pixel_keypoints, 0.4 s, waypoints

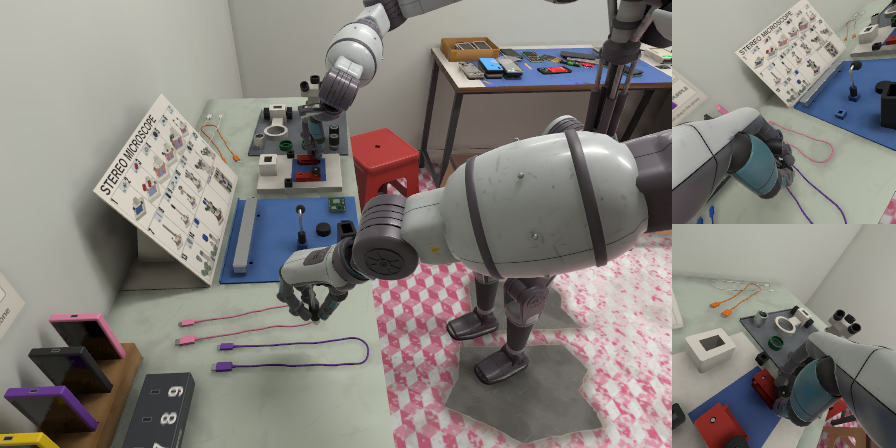R -62 -220 1205, -1 77 64, -41 -58 70, 15, tips 20 38 153, 34 73 154, 9 73 154. L -35 146 697, 0 76 65, 94 22 -26, 4, tips 22 -44 152, 34 -67 154, 9 -71 153. Base. Camera 1478, -1 -76 -65

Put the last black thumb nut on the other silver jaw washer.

R477333498480390504477386496t503512497i499496498m500494498 L476553501485627502474623500t504475490i496513494m499512494 B500500500
